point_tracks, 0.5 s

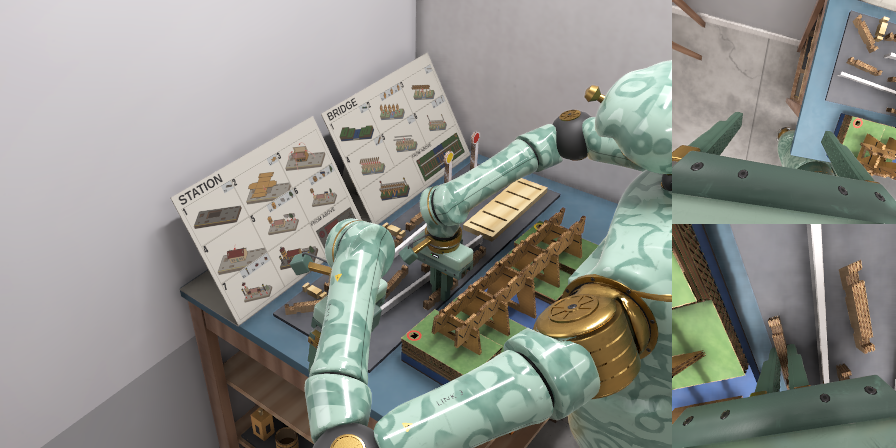R 209 134 1527, 5 81 59, -73 -37 58, 11. L 10 184 1164, -10 72 69, 66 -47 59, 110. Base. Camera 1037, -5 -81 -59
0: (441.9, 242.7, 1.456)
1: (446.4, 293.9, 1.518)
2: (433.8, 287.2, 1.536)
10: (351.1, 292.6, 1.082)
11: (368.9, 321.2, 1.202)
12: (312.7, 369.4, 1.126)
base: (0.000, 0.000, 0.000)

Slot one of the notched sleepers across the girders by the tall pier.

0: (442.8, 233.4, 1.443)
1: (446.4, 285.2, 1.505)
2: (435.6, 278.9, 1.522)
10: (351.2, 292.7, 1.081)
11: (369.0, 321.2, 1.202)
12: (312.8, 369.5, 1.126)
